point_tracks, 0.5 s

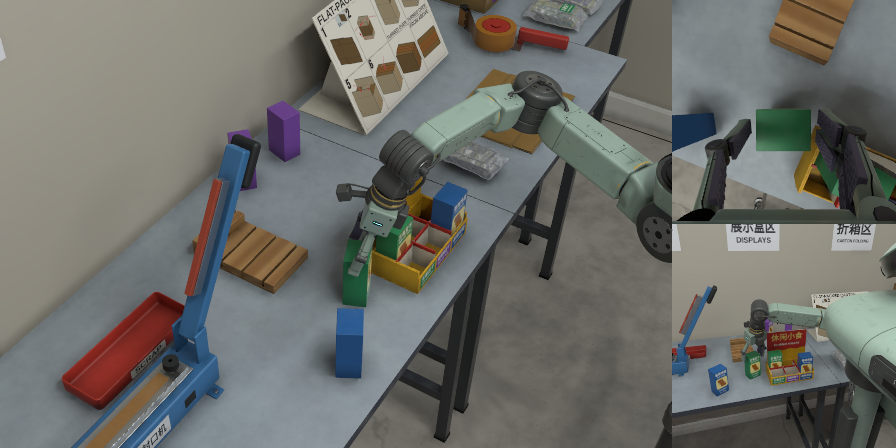R 42 51 1690, -30 66 68, 17 -67 72, 78. Base. Camera 2098, 1 -74 -68
0: (379.9, 207.0, 1.609)
1: (353.9, 269.6, 1.655)
2: (361.9, 232.9, 1.726)
base: (0.000, 0.000, 0.000)

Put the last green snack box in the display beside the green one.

0: (380.0, 207.0, 1.609)
1: (354.9, 265.7, 1.662)
2: (361.0, 236.7, 1.719)
